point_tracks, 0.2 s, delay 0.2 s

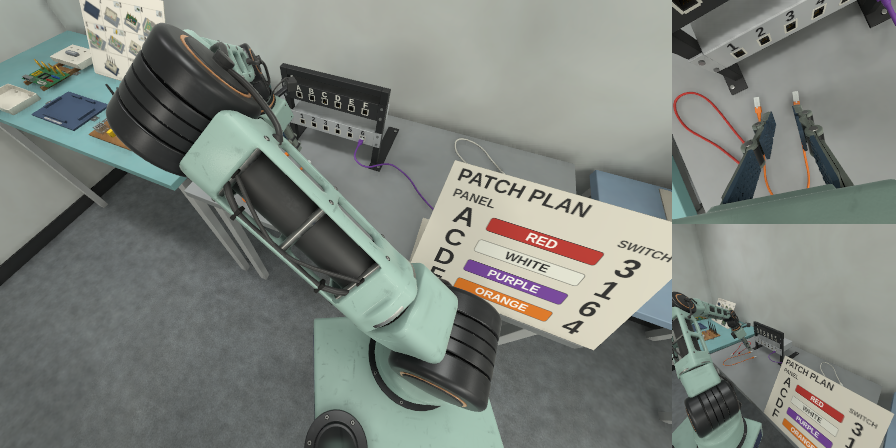R -133 -232 782, 18 24 95, 83 47 -28, 30. Base. Camera 642, 0 -53 -85
0: (272.8, 118.3, 0.668)
1: (282.8, 140.1, 0.789)
2: (296.3, 146.9, 0.775)
base: (0.000, 0.000, 0.000)

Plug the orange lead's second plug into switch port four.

0: (283.7, 134.9, 0.706)
1: (293.2, 153.7, 0.827)
2: (305.5, 160.9, 0.811)
